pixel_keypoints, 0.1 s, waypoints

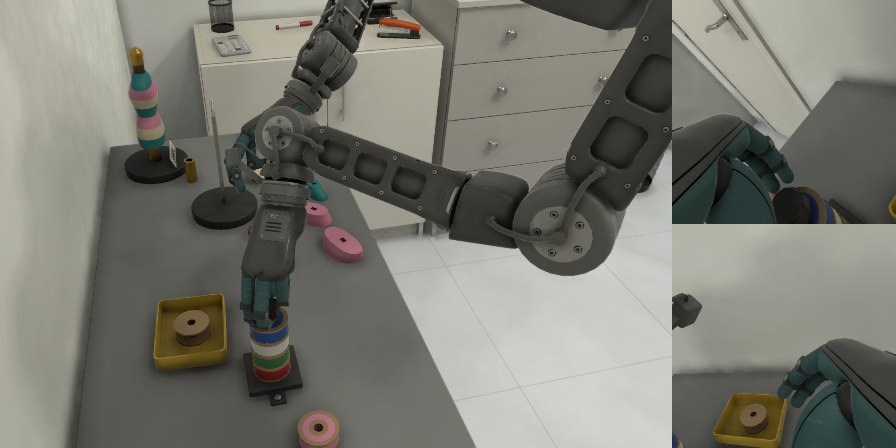R -107 -65 953, 5 100 -8, -100 4 -6, 68, tips 15 5 125, 24 88 125, 6 88 125, -10 40 66. L -93 107 821, -1 82 58, 18 -57 80, 46, tips 15 -16 124, 24 -77 126, 6 -77 126, -10 -40 66. Base. Camera 702, 0 -81 -58

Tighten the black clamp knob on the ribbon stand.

R429324499461435499401438499t500500500i500501500m500501500r500500500 L425509500436595497424639504t500495500i500506500m500506500r500499499 B500500500
